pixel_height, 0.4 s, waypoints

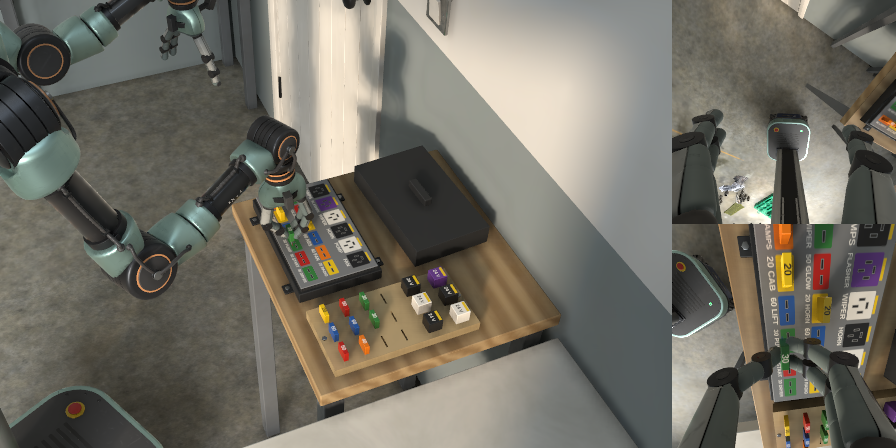R -82 1188 1161, 9 100 4, 92 -10 37, 2, tips 0 -9 144, 12 10 146, -12 9 146. L -297 1048 1511, 0 100 0, 75 0 -66, 126, tips 0 75 145, 12 -74 147, -12 -74 147. Base. Camera 1243, 1 71 70, 100 -1 0

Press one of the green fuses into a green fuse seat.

R290230052500499500498t500538470i500468480m500466479 L190064195500500500500 B500500500
